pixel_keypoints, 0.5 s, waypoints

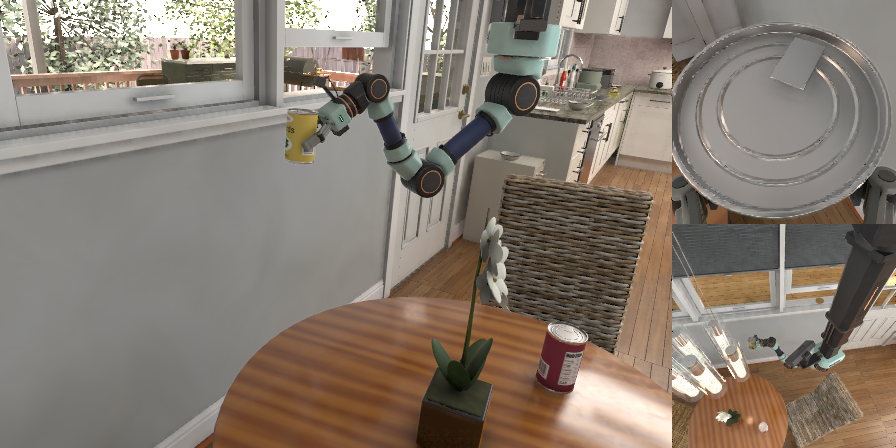R -89 -197 1183, -76 62 -19, -48 -34 81, 71. Base. Camera 1383, 5 -93 -37

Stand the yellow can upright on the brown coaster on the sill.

R501285606466321629461315619
